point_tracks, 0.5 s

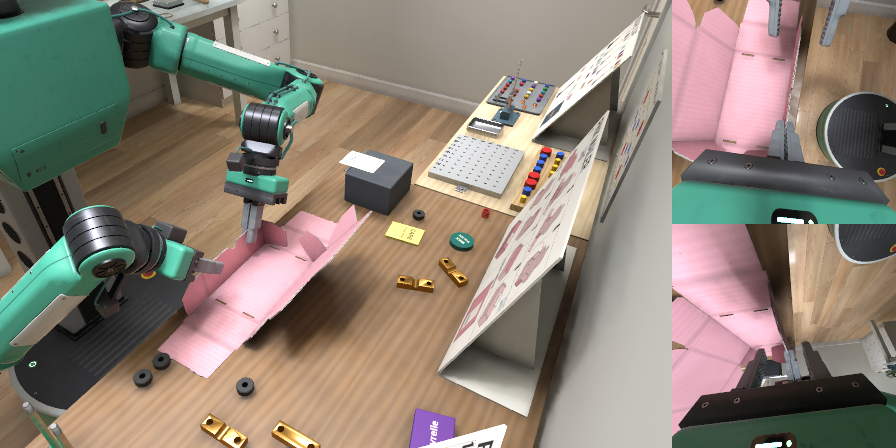R -224 62 794, 36 19 91, -87 -29 40, 53. L -163 22 899, -17 96 20, -87 -25 42, 2. Base. Camera 632, 2 -78 -63
0: (149.0, 250.5, 0.684)
1: (217.4, 267.5, 0.779)
2: (184.5, 253.6, 0.808)
10: (257.4, 172.0, 0.874)
11: (243.8, 233.3, 0.903)
12: (253.0, 236.2, 0.894)
base: (0.000, 0.000, 0.000)

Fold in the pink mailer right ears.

0: (143.1, 310.1, 0.597)
1: (222.7, 325.4, 0.700)
2: (150.9, 307.2, 0.724)
10: (257.3, 172.6, 0.874)
11: (243.8, 233.9, 0.903)
12: (252.3, 236.7, 0.894)
